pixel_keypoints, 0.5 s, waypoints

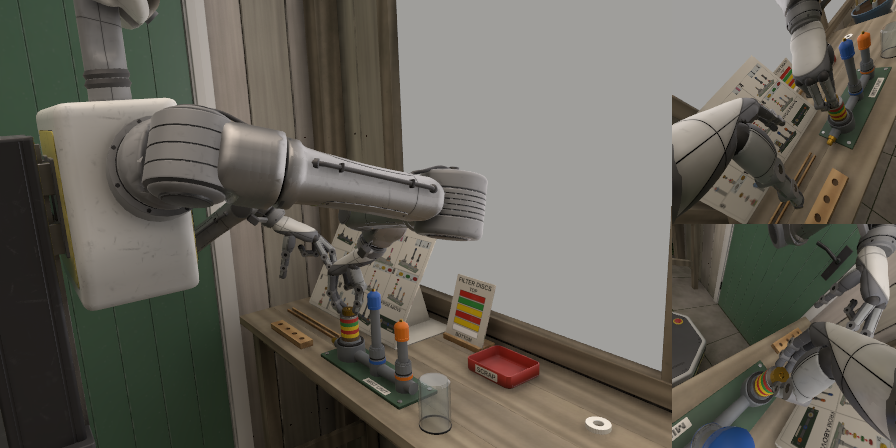R 29 189 1263, 9 97 22, -80 -6 60, 22, tips 16 32 134, 26 69 135, 7 70 135, -11 44 62. L -72 118 1375, 12 97 21, -99 13 -1, 104, tips 9 10 133, 26 -112 135, 6 -113 135, -11 -43 71. Base. Camera 585, -7 -97 -21

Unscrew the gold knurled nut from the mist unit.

R507546501516619516506623487t501516495i499493498m500492497r500501499 L464500501446574500495565500t500500500i499500500r500500500 B500500500
